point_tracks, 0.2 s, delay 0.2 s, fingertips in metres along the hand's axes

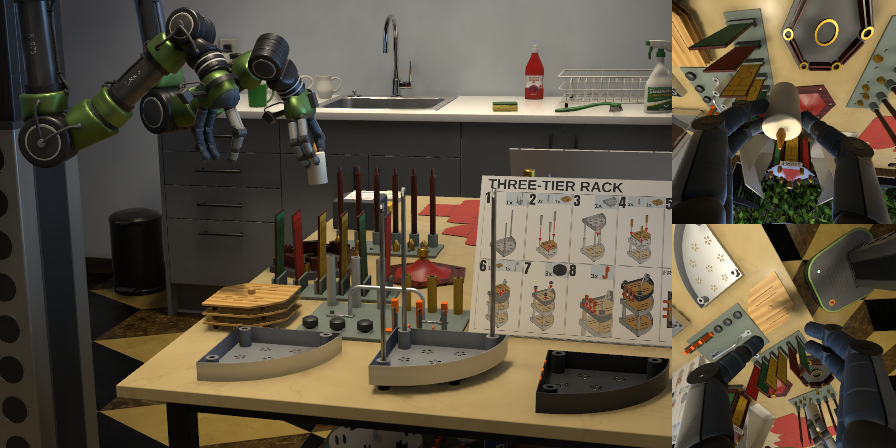R -214 -131 2002, 2 97 22, -72 -14 68, 45, tips 0 -31 145, 12 31 147, -12 31 147. L -44 -139 2278, 30 95 3, 39 -15 91, 31, tips 0 24 145, 12 -24 146, -12 -24 146. Base. Camera 639, -2 -97 -22
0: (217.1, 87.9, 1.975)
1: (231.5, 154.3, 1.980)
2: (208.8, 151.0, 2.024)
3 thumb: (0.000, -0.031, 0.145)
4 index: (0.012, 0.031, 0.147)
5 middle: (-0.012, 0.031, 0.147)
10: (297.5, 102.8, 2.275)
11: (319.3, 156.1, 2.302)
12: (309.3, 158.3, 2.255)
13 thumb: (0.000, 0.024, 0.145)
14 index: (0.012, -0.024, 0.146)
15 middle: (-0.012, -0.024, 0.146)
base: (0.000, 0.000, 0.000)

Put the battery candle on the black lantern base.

0: (217.3, 88.0, 1.975)
1: (231.8, 154.5, 1.980)
2: (208.9, 151.1, 2.024)
3 thumb: (0.000, -0.032, 0.145)
4 index: (0.012, 0.030, 0.146)
5 middle: (-0.012, 0.030, 0.146)
10: (297.5, 102.8, 2.275)
11: (318.0, 156.4, 2.295)
12: (310.8, 158.0, 2.261)
13 thumb: (0.000, 0.007, 0.140)
14 index: (0.012, -0.008, 0.141)
15 middle: (-0.012, -0.010, 0.142)
base: (-0.001, 0.063, 0.000)
